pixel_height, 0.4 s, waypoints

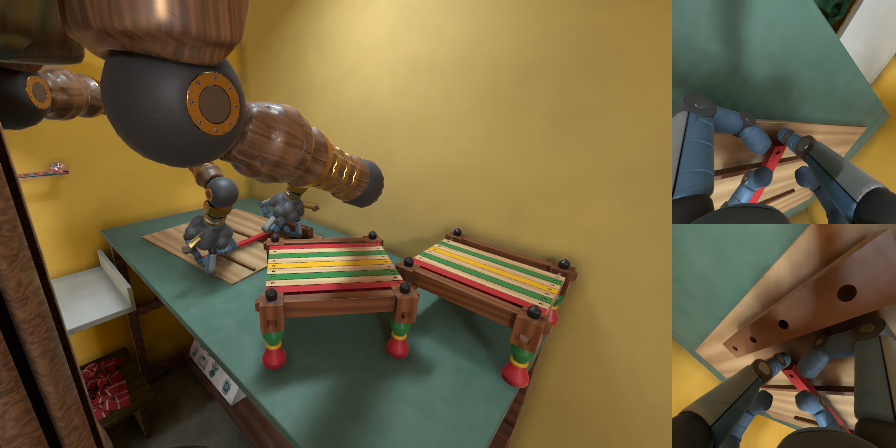R -215 489 1165, -40 86 30, -46 9 -88, 15, tips 0 0 179, 34 0 132, 0 34 132, -34 0 132. L -404 490 911, -41 86 30, -81 -19 -55, 15, tips 0 1 179, 34 0 132, 0 -34 132, -34 0 132. Base. Camera 517, 1 37 93, 100 -3 0

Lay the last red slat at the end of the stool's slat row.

R273229028500500500499t500500500i500500500m500500500r500500500 L203257028500500500501t500500500i500500500m500500500r500500500 B500500500
